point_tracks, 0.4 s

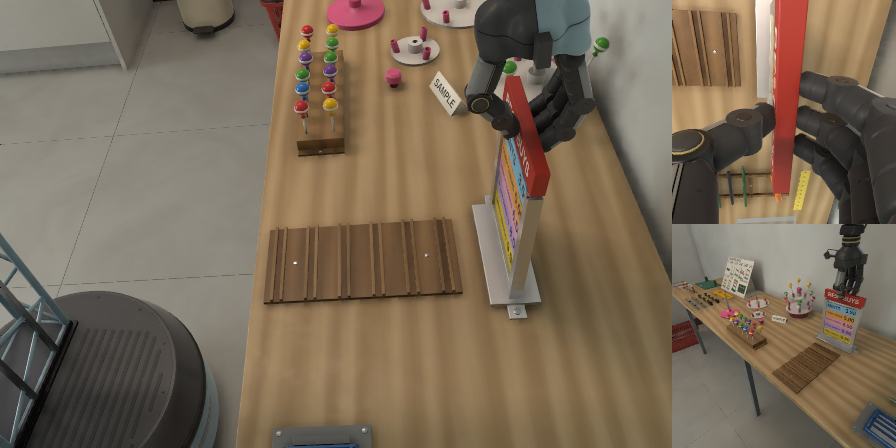R 226 -124 746, 18 64 74, 98 -12 -14, 11, tips 0 -17 175, 30 17 177, 0 17 178, -30 17 178. Camera 762, -10 -65 -75
0: (529.3, 31.5, 0.656)
1: (511.0, 121.0, 0.748)
2: (537.7, 117.4, 0.743)
3: (0.000, -0.017, 0.175)
4: (0.030, 0.017, 0.177)
5: (0.000, 0.017, 0.178)
6: (-0.030, 0.017, 0.178)

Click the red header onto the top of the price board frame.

0: (528.3, 46.2, 0.670)
1: (513.8, 131.8, 0.760)
2: (531.2, 129.6, 0.758)
3: (0.000, 0.020, 0.152)
4: (0.030, -0.005, 0.167)
5: (0.000, -0.006, 0.168)
6: (-0.030, -0.007, 0.167)
